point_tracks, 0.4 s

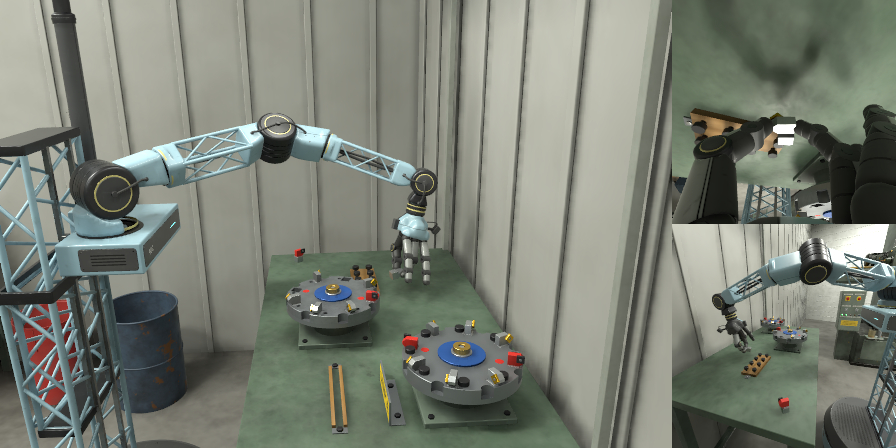R 203 138 1748, -22 96 18, 34 25 -91, 26, tips 0 -27 175, 30 108 170, 0 23 178, -30 108 170. Base. Camera 1595, -3 -95 -31
0: (409.4, 230.4, 1.726)
1: (396.8, 265.0, 1.768)
2: (403.4, 269.7, 1.727)
3: (0.000, -0.027, 0.175)
4: (0.030, 0.108, 0.170)
5: (0.000, 0.023, 0.178)
6: (-0.030, 0.108, 0.170)
base: (0.000, 0.000, 0.000)

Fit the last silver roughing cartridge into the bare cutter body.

0: (406.9, 222.9, 1.704)
1: (402.1, 259.2, 1.746)
2: (407.7, 262.0, 1.719)
3: (0.000, 0.001, 0.163)
4: (0.030, 0.100, 0.174)
5: (0.000, -0.018, 0.157)
6: (-0.030, 0.100, 0.175)
